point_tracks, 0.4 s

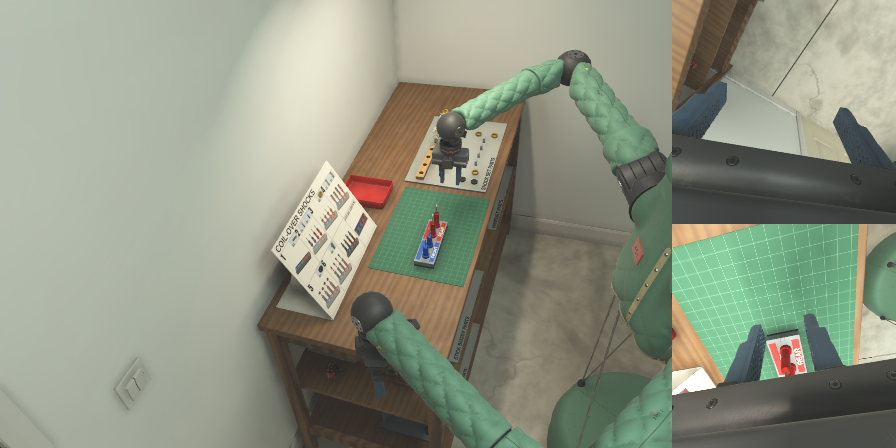R 378 -146 1951, 12 74 67, 93 15 -34, 40. L 100 335 1349, 13 73 67, -3 68 -73, 110. Base. Camera 1395, -12 -73 -67
0: (449.5, 149.2, 1.871)
1: (440.1, 177.7, 1.961)
2: (458.3, 180.0, 1.940)
10: (374.4, 337.6, 1.268)
11: (379.4, 394.3, 1.301)
12: (377.8, 345.4, 1.396)
base: (0.000, 0.000, 0.000)

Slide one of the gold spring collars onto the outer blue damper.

0: (461.2, 141.0, 1.942)
1: (450.9, 168.5, 2.034)
2: (469.9, 170.8, 2.013)
10: (374.4, 337.8, 1.268)
11: (379.4, 394.4, 1.301)
12: (377.8, 345.5, 1.396)
